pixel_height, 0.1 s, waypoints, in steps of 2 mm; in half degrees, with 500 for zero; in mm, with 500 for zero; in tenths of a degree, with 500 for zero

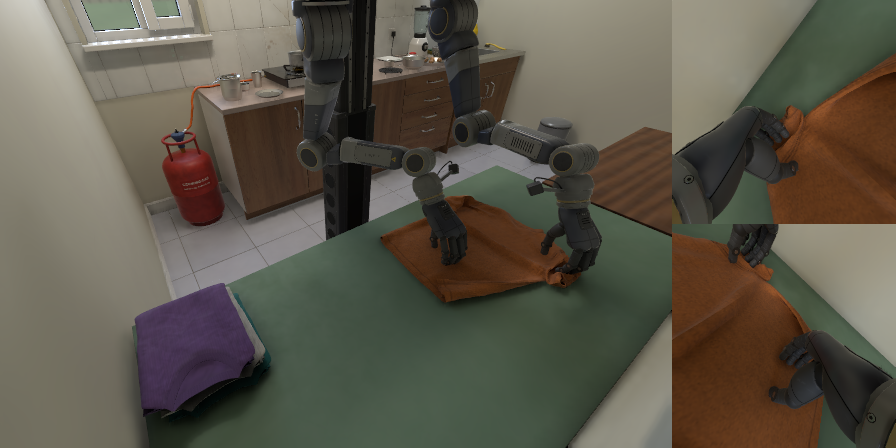R 267 537 579, 0 100 0, 54 0 -84, 46, tips 15 17 125, 21 77 126, 4 77 125, -13 78 122, -28 80 109. L 514 528 531, -5 99 16, -26 -16 95, 40, tips 15 -20 125, 21 -74 126, 4 -74 126, -13 -75 122, -28 -77 110. Base. Camera 1354, -1 61 79, 100 2 0

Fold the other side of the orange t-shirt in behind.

R443250407500500500501t500500500i499500501m500501500r500500500l501499500 L558262413505500501499t500499500i500501500m500500500r500501500l500501500 B500500499
